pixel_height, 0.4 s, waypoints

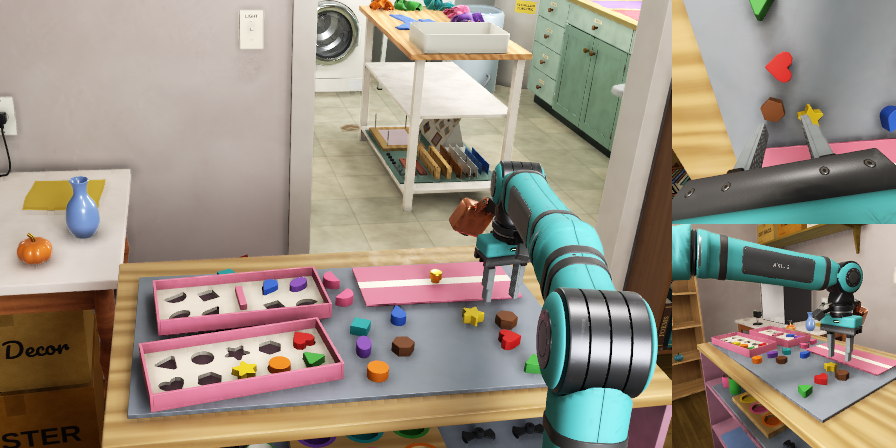R 347 776 1324, -1 100 0, -95 0 -30, 46. Base. Camera 852, 2 44 90, 100 -4 0

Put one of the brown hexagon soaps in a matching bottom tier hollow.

R509301059500496499500 B500500500
